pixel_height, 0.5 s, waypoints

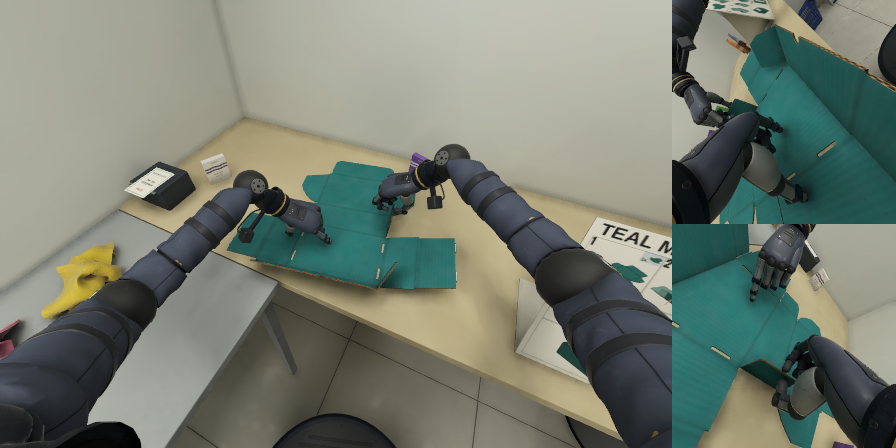R 149 556 533, 3 99 12, -96 -1 29, 5, tips 18 31 107, 19 59 108, 6 43 74, -10 40 66, -22 39 60. L -69 589 469, 9 95 28, -96 1 27, 67, tips 17 10 123, 15 -98 126, 6 -44 74, -10 -40 66, -21 -39 60. Base. Head 6 49. Camera 605, 0 75 66, 100 0 0

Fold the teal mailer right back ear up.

R390210047499500499495t500508497i501489496m500500499r500500499l501500499 L309241000498501502485t502497501i506506502m500500500r500500500l500500500 B500500500 E499499
